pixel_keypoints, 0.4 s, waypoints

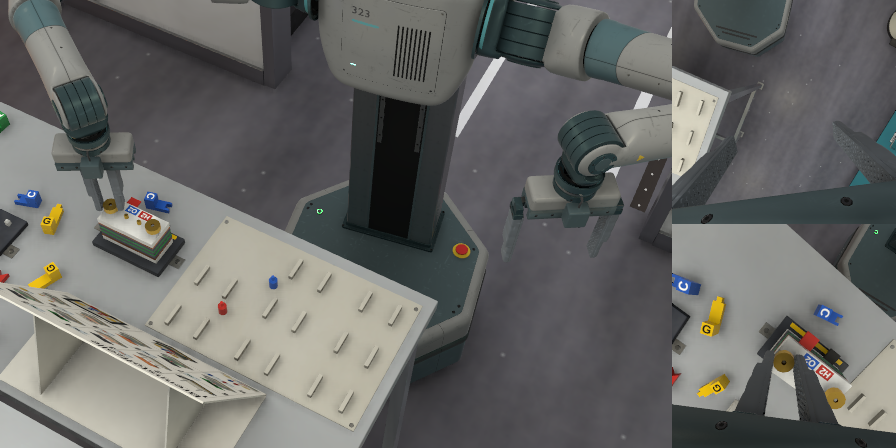R -411 -40 1647, -2 58 81, 100 -2 4, 27. L 339 41 1439, -2 58 81, 100 -5 6, 128. Base. Camera 2279, 2 -58 -81

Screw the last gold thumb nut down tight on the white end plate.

R262403500271456506278476495 L728470500757533500666541500 B501500500
